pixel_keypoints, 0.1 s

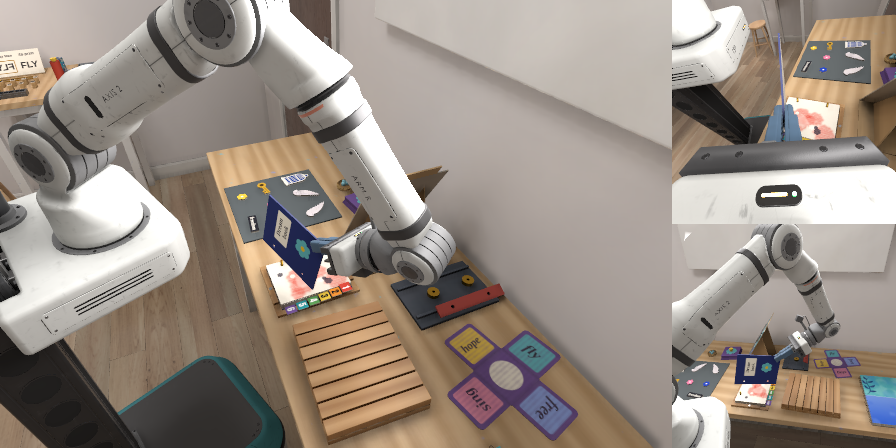R -29 38 719, -66 -1 75, 70 -37 61, 2. Base. Camera 669, -2 -78 -62

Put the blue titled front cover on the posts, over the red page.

R517546493475531510483527503 B500500500
